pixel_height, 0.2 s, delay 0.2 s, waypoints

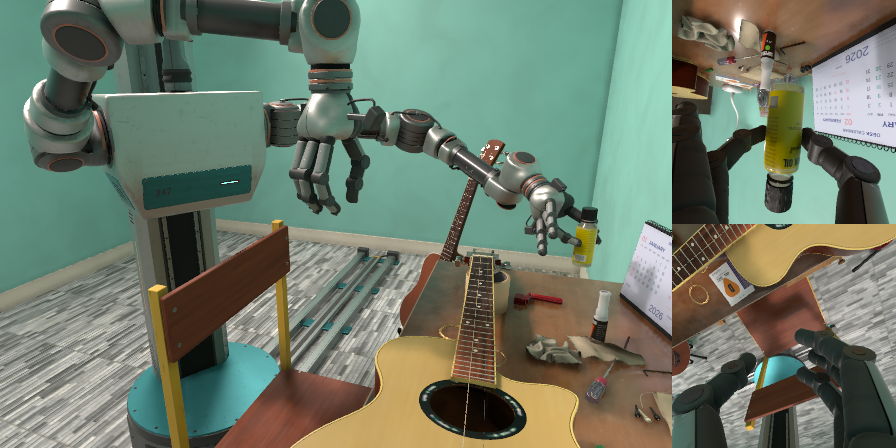R -6 155 635, 1 100 0, -71 1 -70, 53, tips 0 -38 144, 23 20 147, 0 33 146, -23 20 147. L 490 302 852, 26 44 -86, 95 2 30, 28, tips 0 23 144, 23 -89 140, 0 -22 146, -23 -89 140. Base. Camera 471, -1 29 96, 100 2 0

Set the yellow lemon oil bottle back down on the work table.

R333196316500500500499t500500500i500500500m500500500r500500500 L585280072500499500486t500477491i500500500m500533484r500500500 B500500499
